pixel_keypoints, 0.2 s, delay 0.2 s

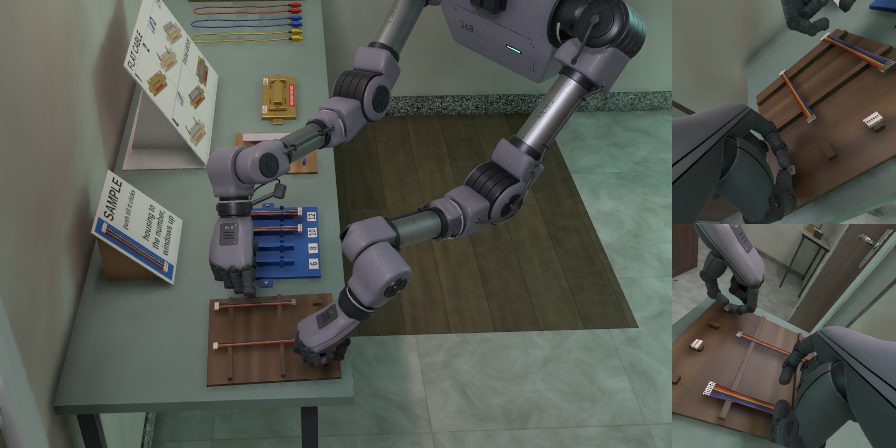R -154 116 1598, 13 77 62, -10 63 -77, 8, tips 15 30 108, 22 63 110, 5 44 74, -11 40 66, -27 37 59. L -25 239 1514, 2 81 58, 99 -11 11, 0, tips 15 -37 108, 21 -53 109, 5 -45 64, -12 -42 57, -28 -39 52. Base. Camera 1146, 1 -78 -62

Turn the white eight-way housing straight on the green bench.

R402519500416588499413600501t500500500i500500500m500500500r500500500l500500500 L482626500491703500478706500t500504500i501495500m500500503r500500502l500502502
